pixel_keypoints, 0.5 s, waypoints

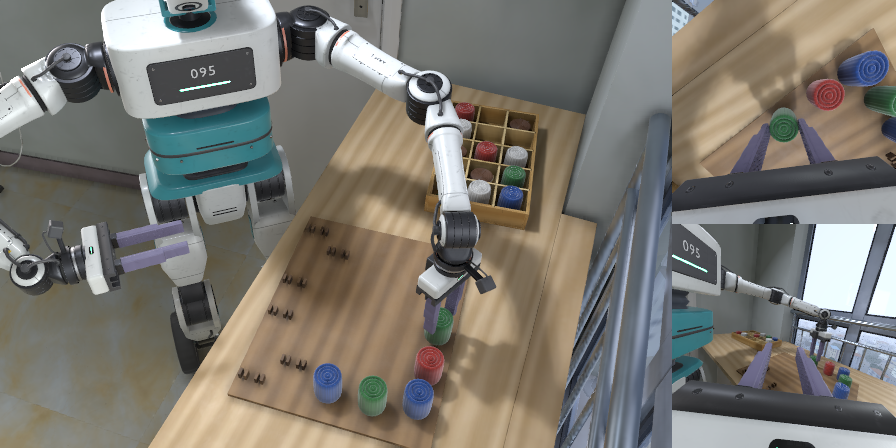R -289 25 1200, 94 -25 23, 34 69 -64, 44. L 209 186 1299, 0 68 73, -73 50 -47, 53. Base. Camera 1935, 0 -68 -73

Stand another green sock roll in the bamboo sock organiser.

R278544500 L616525464597601466618573465 B500500500
